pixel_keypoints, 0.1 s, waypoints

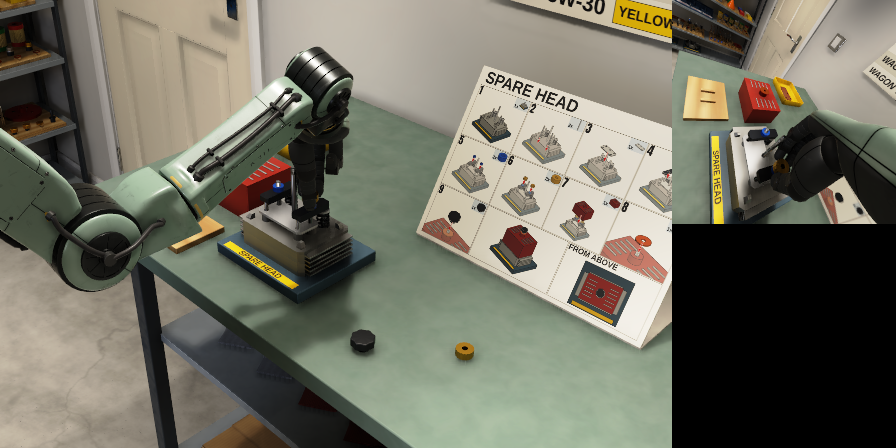R -40 -48 1295, 0 85 53, 2 -53 85, 20, tips 20 37 149, 31 75 150, 8 77 150, -13 49 79. Base. Camera 785, 0 -85 -53

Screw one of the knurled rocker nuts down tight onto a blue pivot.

R470344500467454508477446492t503522492i498488496m499488496r500500493 B500500500
